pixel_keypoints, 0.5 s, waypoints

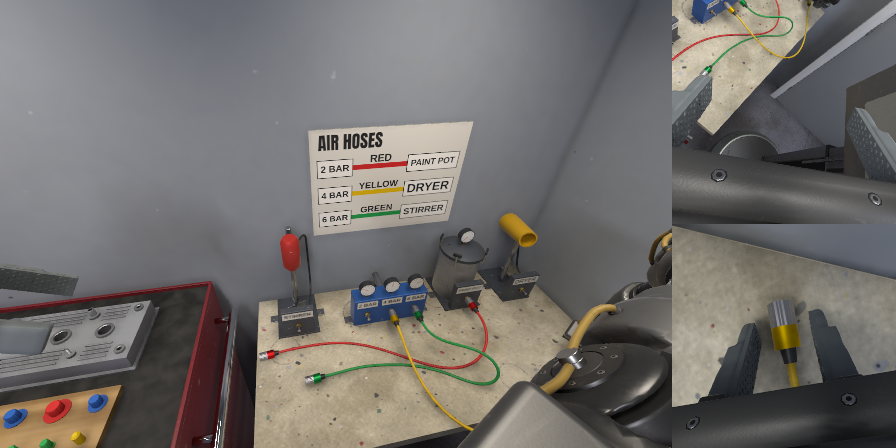R 667 332 773, 45 46 76, 63 44 -64, 41. L -253 71 254, 76 29 58, 56 14 -81, 110. Base. Camera 736, 0 -83 -56

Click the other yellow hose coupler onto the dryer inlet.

R756678509741684491750692524 L075587498 B500500500
